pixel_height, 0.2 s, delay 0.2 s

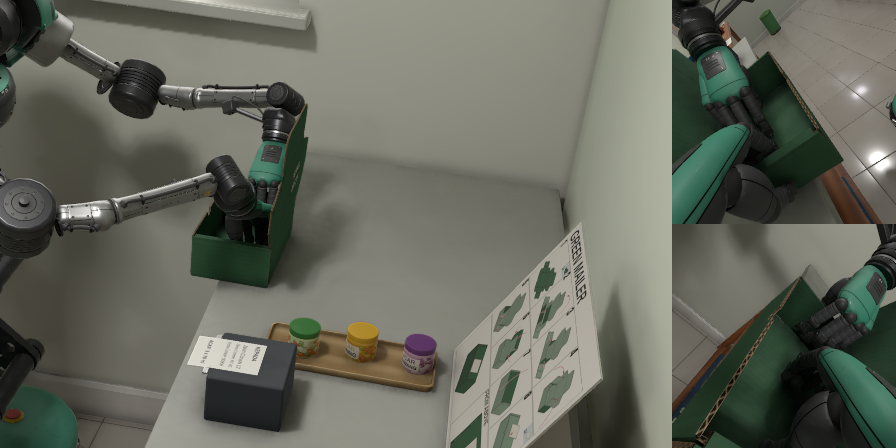R -52 958 1739, 19 98 -1, 16 -2 99, 69, tips 14 5 124, 20 90 125, 4 89 125, -13 90 122, -28 90 109. L -45 946 1883, -1 100 -1, 14 1 99, 4, tips 16 -40 122, 21 -59 125, 4 -59 124, -12 -61 121, -28 -62 109. Base. Camera 975, 5 45 89, 99 -11 0

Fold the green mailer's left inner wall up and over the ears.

R246261006498500501500t501499500i500499500m500500500r500500500l500501500 L257218020500500500496t502481491i499513495m501506498r500501499l500500500
